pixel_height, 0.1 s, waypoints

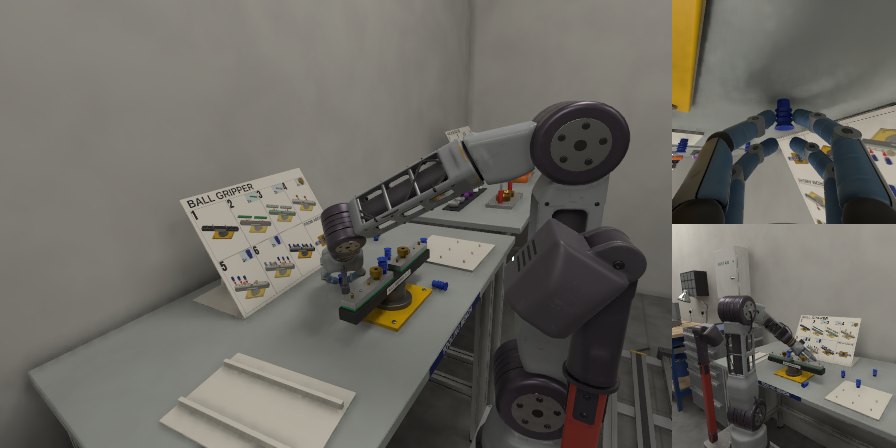R -16 386 803, -5 70 72, -100 -1 -6, 18, tips 18 -16 147, 18 17 147, -18 14 147, -18 -15 146. Base. Camera 424, -2 30 95, 100 8 0

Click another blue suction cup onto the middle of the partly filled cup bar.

R341271039500500500482t500524488i500466482m500469483r500530484 B500500500
